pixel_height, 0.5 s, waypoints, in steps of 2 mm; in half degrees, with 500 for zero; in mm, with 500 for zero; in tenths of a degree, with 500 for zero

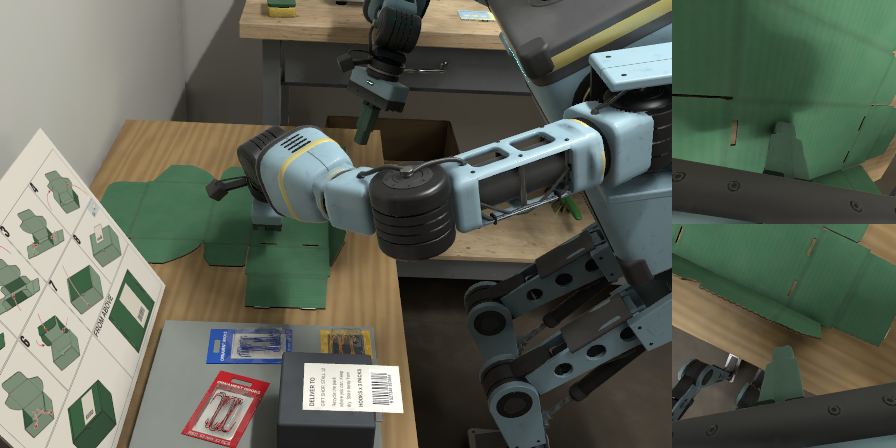R 79 636 1309, -25 95 -17, -62 -2 78, 0. L -79 715 1118, -1 88 48, 1 -47 88, 0. Base. Camera 1450, 3 54 84, 100 -5 0

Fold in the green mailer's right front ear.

R363135406497510501500 L270231358498500499500 B500500500
